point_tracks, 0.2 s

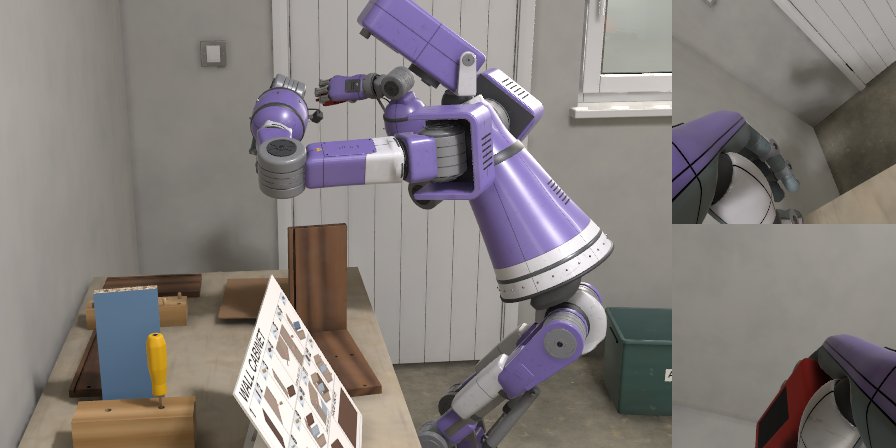R -11 -329 2436, -34 7 94, -94 -7 -33, 35, tips 3 22 122, 21 69 125, 5 75 126, -14 65 122. L -166 -126 2130, -24 94 23, 25 29 -92, 14, tips 15 -32 124, 24 -61 125, 6 -62 125, -10 -40 66. Base. Camera 791, -1 -96 -29
0: (346.7, 89.4, 2.324)
1: (340.6, 99.8, 2.445)
2: (321.1, 97.4, 2.427)
3: (0.003, 0.022, 0.122)
4: (0.021, 0.069, 0.125)
5: (0.005, 0.075, 0.126)
6: (-0.014, 0.065, 0.122)
10: (275.1, 118.3, 2.103)
11: (264.7, 170.2, 2.114)
12: (262.0, 166.8, 2.146)
13: (0.015, -0.032, 0.124)
14: (0.024, -0.061, 0.125)
15: (0.006, -0.062, 0.125)
16: (-0.010, -0.040, 0.066)
base: (0.000, 0.000, 0.000)

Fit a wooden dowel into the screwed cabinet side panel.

0: (346.7, 89.2, 2.323)
1: (338.0, 99.2, 2.442)
2: (323.8, 97.5, 2.429)
3: (0.012, 0.070, 0.100)
4: (0.020, 0.040, 0.113)
5: (0.005, 0.055, 0.119)
6: (-0.013, 0.061, 0.121)
10: (258.6, 133.4, 2.075)
11: (250.6, 186.4, 2.089)
12: (247.8, 182.5, 2.121)
